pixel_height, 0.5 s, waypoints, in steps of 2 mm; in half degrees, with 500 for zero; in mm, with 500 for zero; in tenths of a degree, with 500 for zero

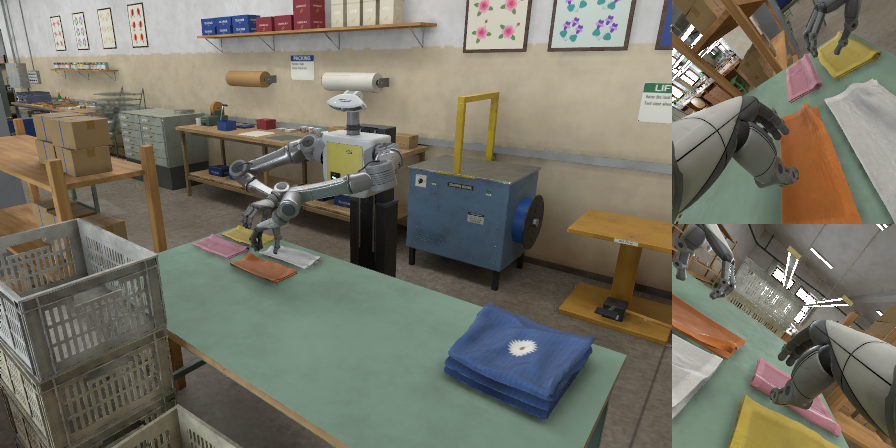R -372 707 1973, -34 85 -41, -55 -53 -65, 46, tips 13 20 134, 25 82 135, 6 81 135, -11 81 131. L -274 700 1710, -6 100 3, 90 7 -42, 55, tips 13 -15 134, 25 -86 135, 7 -86 135, -11 -87 131. Base. Camera 1600, 0 33 94, 100 1 0

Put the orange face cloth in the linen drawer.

R253226446500500500501t500500500i500500500m500500500r500500500 L262259423498529495500t500500500i500500500m500500500r500500500 B500500500
